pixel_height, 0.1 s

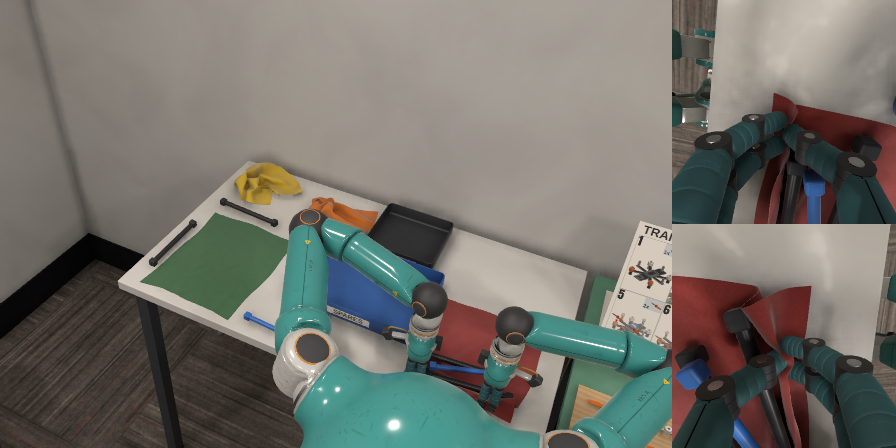R 382 1145 821, 0 100 0, -47 0 -88, 0, tips 0 -4 146, 12 5 147, -12 7 147. L 227 1145 881, 0 100 1, 25 -1 97, 0, tips 0 7 147, 12 -6 148, -12 -5 148. Base. Camera 1163, 3 64 77, 100 -5 0

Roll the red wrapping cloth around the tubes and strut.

R489399016500500500500t500527483i500479488m500477488 L414374015500500500500t500476487i500517491m500516491 B500500500
